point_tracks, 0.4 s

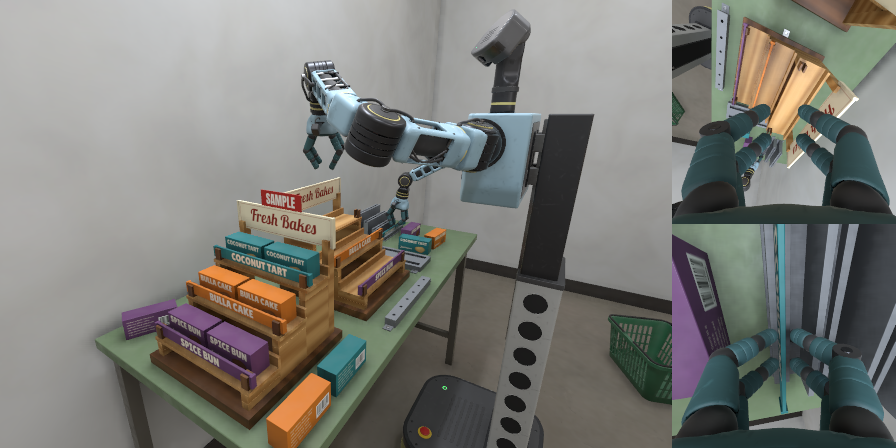R 294 -5 1657, -15 91 39, -82 -33 46, 12, tips 19 -14 130, 19 14 130, -19 14 130, -19 -13 130. L -29 -172 933, 5 85 52, -98 -6 18, 28, tips 19 22 131, 19 -22 131, -19 -22 131, -19 22 131. Base. Camera 532, 0 -95 -31
0: (400.0, 199.1, 1.610)
1: (397.6, 223.0, 1.649)
2: (391.7, 220.9, 1.664)
3: (0.019, -0.014, 0.130)
4: (0.019, 0.014, 0.130)
5: (-0.019, 0.014, 0.130)
6: (-0.019, -0.013, 0.130)
10: (321.4, 116.9, 0.870)
11: (316.0, 160.7, 0.937)
12: (332.8, 161.1, 0.929)
13: (0.019, 0.022, 0.131)
14: (0.019, -0.022, 0.131)
15: (-0.019, -0.022, 0.131)
16: (-0.019, 0.022, 0.131)
base: (0.000, 0.000, 0.000)

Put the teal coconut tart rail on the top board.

0: (399.8, 201.3, 1.613)
1: (397.1, 225.1, 1.653)
2: (391.6, 223.0, 1.667)
3: (0.019, -0.012, 0.131)
4: (0.019, 0.012, 0.131)
5: (-0.019, 0.012, 0.131)
6: (-0.019, -0.011, 0.131)
10: (321.5, 116.9, 0.870)
11: (316.2, 160.6, 0.937)
12: (332.8, 161.1, 0.928)
